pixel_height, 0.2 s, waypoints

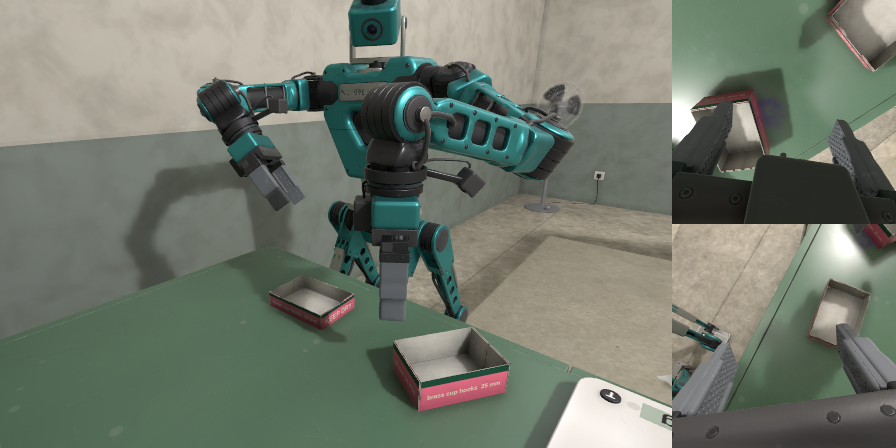R -88 169 648, 57 79 -24, -17 -17 -97, 94. L 64 226 419, -1 100 0, 11 0 99, 94. Camera 315, -1 32 95, 100 2 0

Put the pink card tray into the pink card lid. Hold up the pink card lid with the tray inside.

R285211125500514490500 L407292089500488499500
